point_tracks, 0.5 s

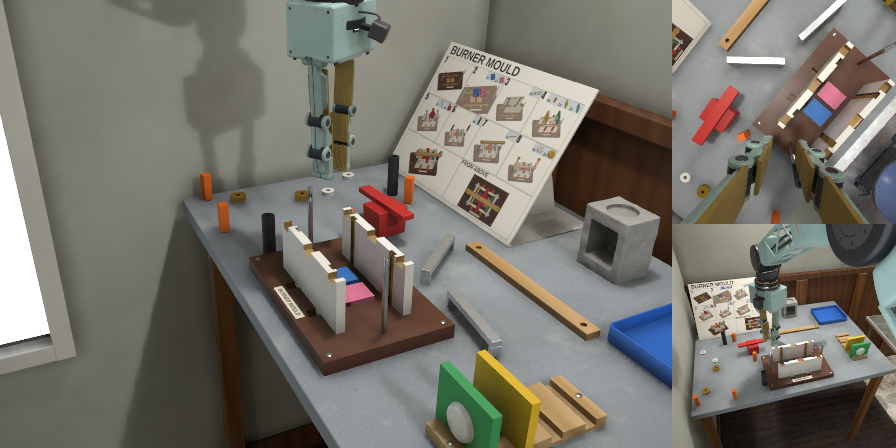R -7 -101 1054, -1 90 44, -53 37 -76, 36. Base. Camera 571, 0 -89 -45
0: (330.8, 81.9, 1.002)
1: (340.0, 152.9, 1.076)
2: (320.5, 163.5, 1.033)
base: (0.000, 0.000, 0.000)

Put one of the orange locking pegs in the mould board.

0: (340.3, 97.2, 1.091)
1: (342.9, 160.4, 1.170)
2: (336.7, 172.6, 1.121)
